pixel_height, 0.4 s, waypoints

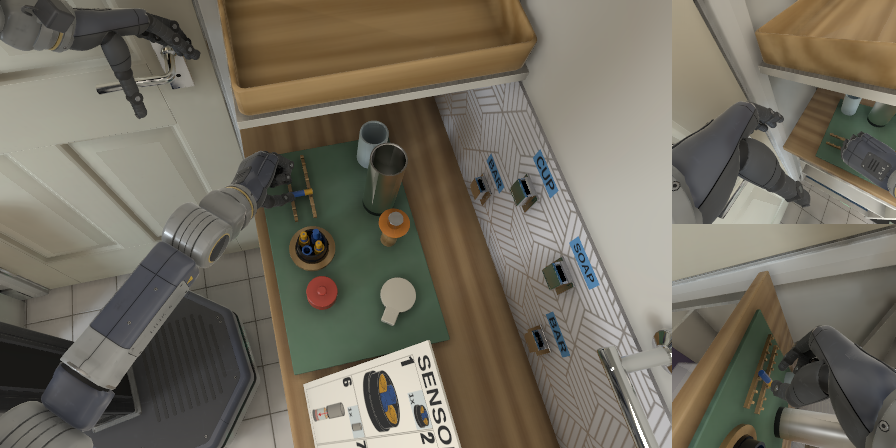R -69 731 358, 61 77 17, -15 -10 98, 7, tips 15 31 125, 15 62 125, 6 44 74, -10 40 66, -21 39 59. L -229 544 434, 38 90 -22, -49 -1 -87, 96, tips 15 12 123, 21 -106 124, 4 -106 125, -13 -107 122, -28 -104 102. Base. Camera 786, 2 93 37, 100 -2 0

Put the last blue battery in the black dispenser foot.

R286187050497494491499t500500500i500499500m500500500r500500500l500500500 L165079242 B500500500
